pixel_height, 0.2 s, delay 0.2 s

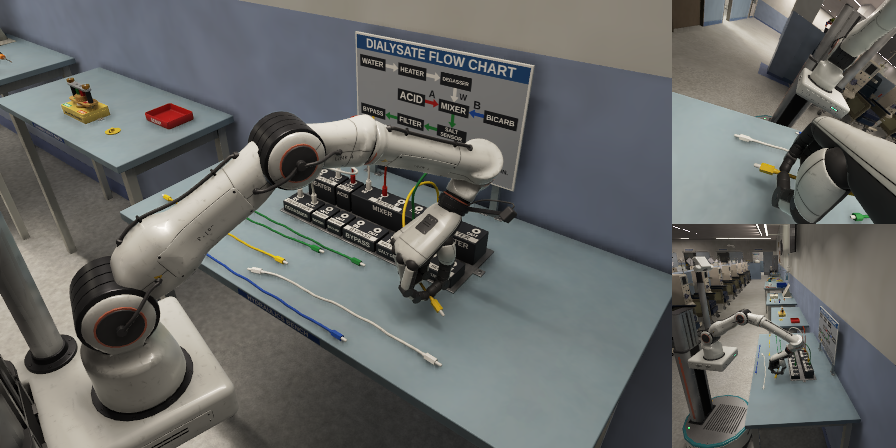R 149 781 833, 3 100 -8, -89 -1 -45, 0, tips 25 56 155, 27 73 157, 9 63 90, -14 59 81, -31 59 73. Base. Camera 836, -3 57 82, 100 5 0

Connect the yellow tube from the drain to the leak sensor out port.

R432279075530515506500t502518490i504482489m500501499r500503499l501500500
